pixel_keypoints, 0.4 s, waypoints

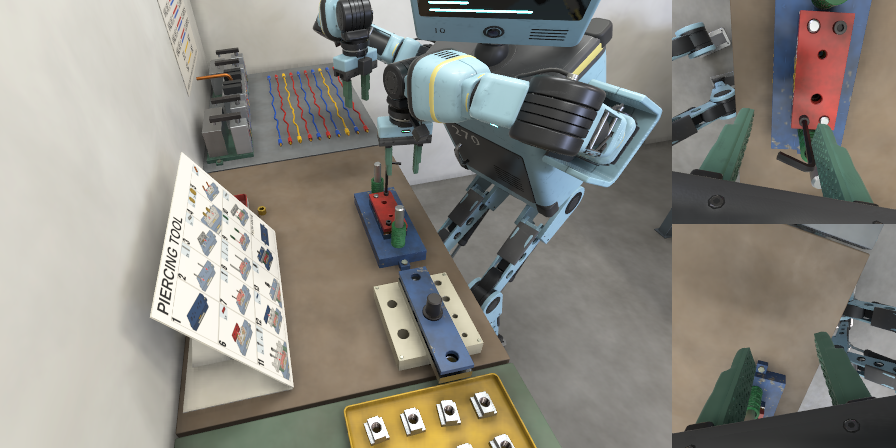R 57 -336 1080, 7 75 66, 75 -47 46, 50. L 152 -128 920, 7 75 66, -100 6 3, 49. Camera 681, -7 -75 -66

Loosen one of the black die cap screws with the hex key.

R518244500 L573333527556405525585402525
